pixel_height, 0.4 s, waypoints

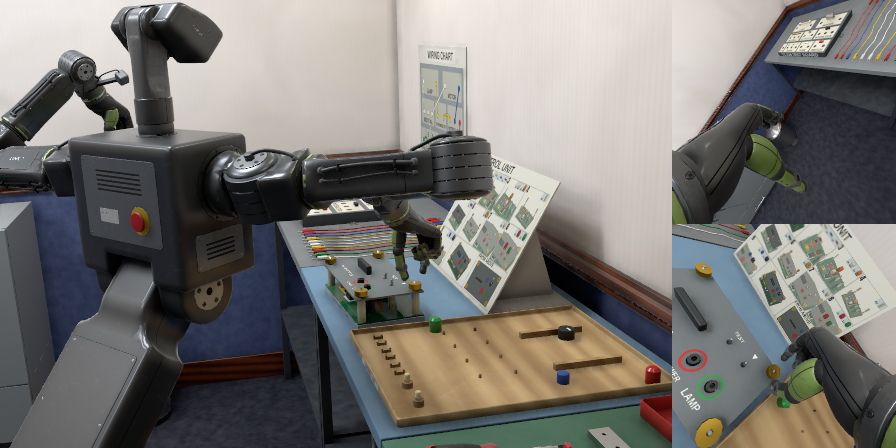R 132 473 1451, 1 100 0, 76 -1 65, 21, tips 15 21 124, 15 72 125, 6 44 74, -10 40 66, -22 39 60. L -535 258 1850, 0 100 -1, -31 0 -95, 96, tips 15 12 123, 21 -106 124, 4 -106 125, -13 -107 122, -28 -104 102. Base. Camera 579, -1 25 97, 100 5 0

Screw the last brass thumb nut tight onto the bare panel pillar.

R413273098500489500501i500500500m500500500r500500500l500499500 L119146321 B500500500
